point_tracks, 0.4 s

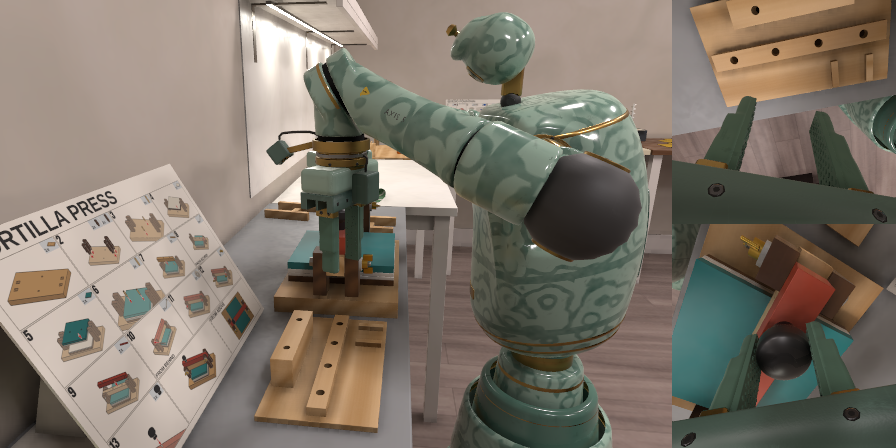R 6 -12 865, 0 96 29, -82 16 -54, 36. L 8 42 620, 1 96 28, 54 -24 81, 44. Base. Camera 397, -1 -96 -29
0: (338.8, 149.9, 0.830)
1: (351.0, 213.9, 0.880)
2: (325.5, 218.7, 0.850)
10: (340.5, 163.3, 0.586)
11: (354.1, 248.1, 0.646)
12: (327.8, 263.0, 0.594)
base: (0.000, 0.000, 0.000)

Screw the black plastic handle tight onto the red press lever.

0: (338.3, 149.9, 0.830)
1: (350.4, 215.4, 0.870)
2: (325.7, 217.2, 0.859)
10: (340.4, 163.4, 0.586)
11: (354.0, 248.3, 0.646)
12: (327.7, 263.1, 0.594)
